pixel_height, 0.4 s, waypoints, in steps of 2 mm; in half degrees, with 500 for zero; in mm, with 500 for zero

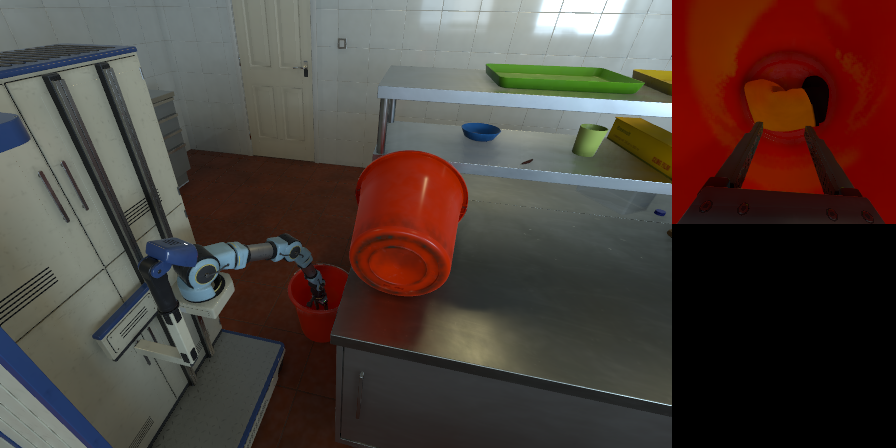R -64 1433 1243, 10 99 9, -75 1 66, 60. Camera 1570, 1 56 83, 100 -1 0

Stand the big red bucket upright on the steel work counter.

R321298119500500500500
